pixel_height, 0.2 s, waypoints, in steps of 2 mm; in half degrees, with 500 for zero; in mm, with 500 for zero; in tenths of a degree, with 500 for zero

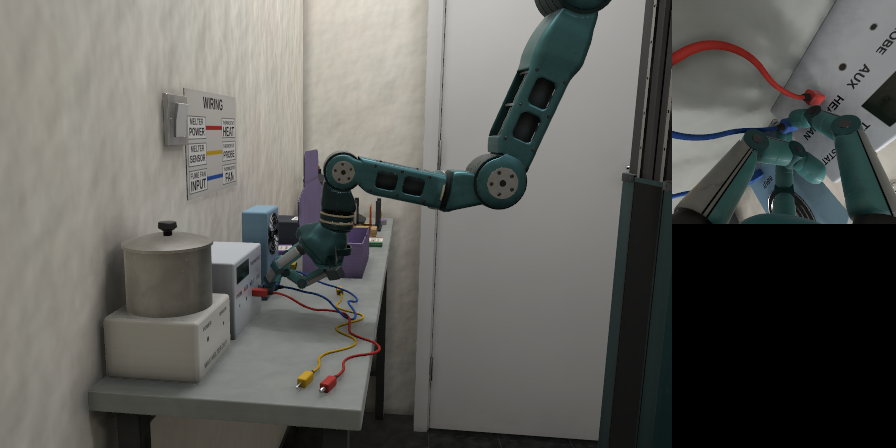R -105 280 978, -71 69 10, -69 -72 9, 21, tips 0 29 104, 13 7 149, -11 6 148. Base. Camera 1130, 0 17 99, 100 -1 0

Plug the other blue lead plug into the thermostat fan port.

R273286425500499498486t500500500i485491490m514492491 B501500500
